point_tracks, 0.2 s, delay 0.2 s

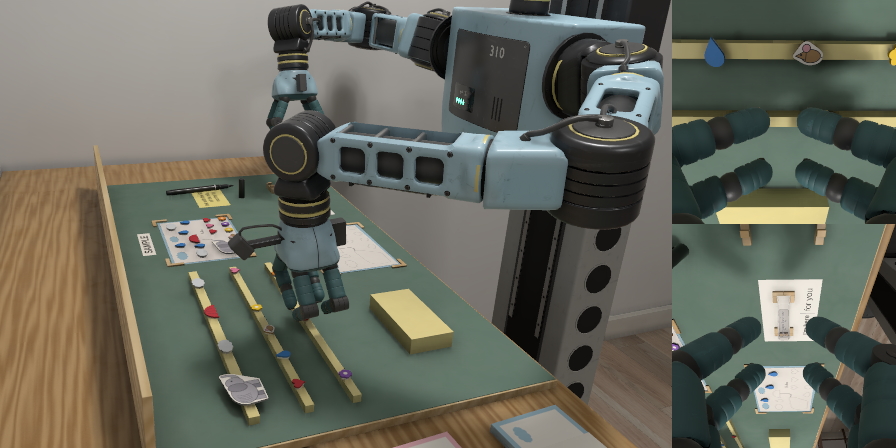R -75 -163 1248, 5 99 14, 93 -10 37, 28, tips 19 -22 131, 19 22 131, -19 22 131, -19 -22 131. L -33 114 797, 2 91 41, -37 -37 85, 14, tips 19 15 110, 19 -16 110, -19 -15 109, -19 15 109. Base. Camera 451, 5 -93 -37
0: (292.8, 77.0, 1.231)
1: (284.8, 140.4, 1.239)
2: (308.1, 139.1, 1.256)
3: (0.019, -0.022, 0.131)
4: (0.019, 0.022, 0.131)
5: (-0.019, 0.022, 0.131)
6: (-0.019, -0.022, 0.131)
10: (304.5, 227.2, 0.748)
11: (303.7, 308.0, 0.812)
12: (313.0, 321.5, 0.783)
13: (0.019, 0.015, 0.110)
14: (0.019, -0.016, 0.110)
15: (-0.019, -0.015, 0.109)
16: (-0.019, 0.015, 0.109)
base: (0.000, 0.000, 0.000)

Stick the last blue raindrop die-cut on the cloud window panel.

0: (292.8, 77.0, 1.231)
1: (284.7, 140.4, 1.239)
2: (308.0, 139.1, 1.256)
3: (0.019, -0.023, 0.132)
10: (297.8, 251.8, 0.707)
11: (296.5, 335.5, 0.770)
12: (306.1, 350.8, 0.741)
15: (-0.019, -0.014, 0.109)
